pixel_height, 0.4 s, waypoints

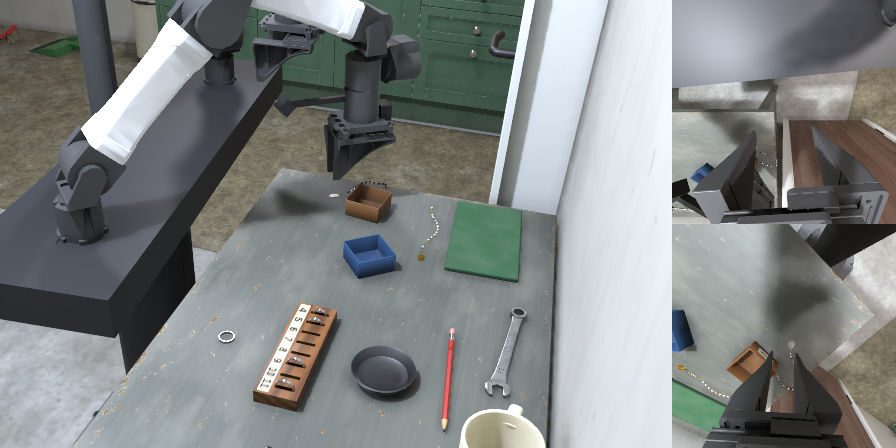R 16 571 1038, 1 100 -3, -30 3 95, 28. L -108 451 1186, -1 100 1, 18 0 98, 75. Camera 631, 2 55 84, 100 -3 0

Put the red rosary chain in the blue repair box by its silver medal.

R335179037499495501500 L264064180
